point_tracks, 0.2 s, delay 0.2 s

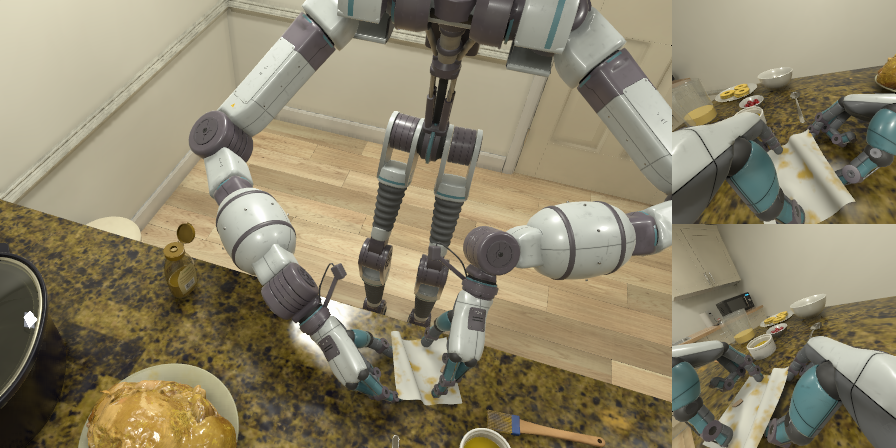R 106 287 1030, 77 41 50, 8 71 -70, 48, tips 24 11 153, 21 104 154, 9 55 93. L 189 273 1039, -37 66 65, -6 -72 70, 60, tips 22 -2 154, 22 -110 155, 9 -54 91. Camera 1871, 3 -68 -73
0: (342.7, 354.6, 0.970)
1: (387.6, 357.0, 1.053)
2: (392.8, 388.9, 1.006)
3: (0.024, 0.011, 0.153)
4: (0.021, 0.104, 0.154)
5: (0.009, 0.055, 0.093)
10: (465.3, 331.1, 0.960)
11: (428.8, 346.2, 1.066)
12: (436.7, 383.3, 1.011)
13: (0.022, -0.002, 0.154)
14: (0.022, -0.110, 0.155)
15: (0.009, -0.054, 0.091)

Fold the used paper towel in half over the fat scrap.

0: (342.9, 354.9, 0.972)
1: (387.8, 357.6, 1.054)
2: (392.9, 389.1, 1.008)
3: (0.020, 0.012, 0.152)
10: (464.1, 324.0, 0.948)
11: (423.7, 341.7, 1.049)
12: (435.1, 379.3, 0.993)
13: (0.021, -0.003, 0.153)
14: (0.022, -0.114, 0.155)
15: (0.009, -0.054, 0.093)
